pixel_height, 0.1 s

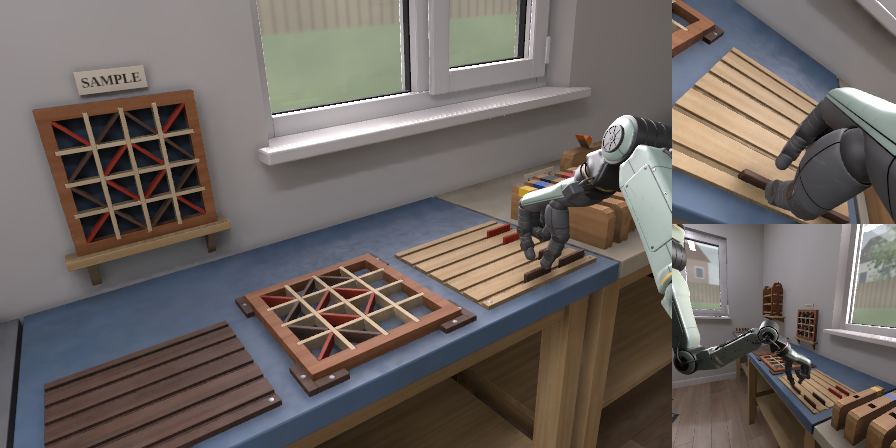R 334 401 788, -5 100 4, -39 -6 92, 6, tips 20 38 149, 21 74 150, 8 52 90, -13 48 80. Base. Camera 449, -3 37 93, 100 9 0

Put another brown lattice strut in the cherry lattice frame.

R539254047500500499501t500499500i500500500m500500500r500500499 B500500500
